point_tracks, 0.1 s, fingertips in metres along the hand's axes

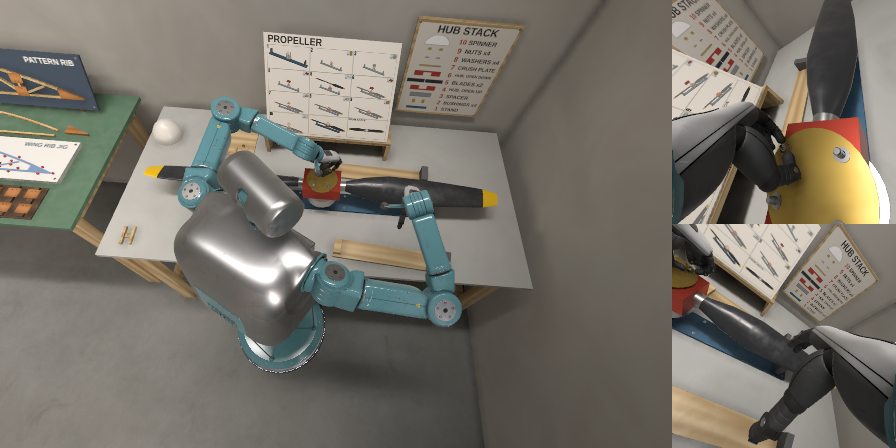R 229 -50 1067, -4 47 88, 31 -83 46, 96, tips 15 -22 118, 21 115 118, 4 117 120. L -24 -210 1283, -5 47 88, -79 52 -32, 8, tips 18 -30 107, 18 -63 108, 6 -43 71. Base. Camera 1199, 4 -47 -88
0: (412.1, 187.9, 0.961)
1: (399.2, 222.4, 1.040)
2: (406.5, 194.5, 1.093)
3 thumb: (0.015, -0.022, 0.118)
4 index: (0.021, 0.115, 0.118)
5 middle: (0.004, 0.117, 0.120)
10: (330.0, 151.4, 1.178)
11: (326.3, 172.9, 1.279)
12: (331.8, 169.7, 1.288)
13 thumb: (0.018, -0.030, 0.107)
14 index: (0.018, -0.063, 0.108)
15 middle: (0.006, -0.043, 0.071)
base: (0.000, 0.000, 0.000)

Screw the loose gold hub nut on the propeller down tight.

0: (412.3, 188.0, 0.961)
1: (399.3, 222.5, 1.040)
2: (406.7, 194.6, 1.094)
3 thumb: (0.015, -0.023, 0.118)
10: (330.1, 151.4, 1.178)
11: (327.7, 173.8, 1.277)
12: (330.6, 168.8, 1.290)
15 middle: (0.006, -0.043, 0.072)
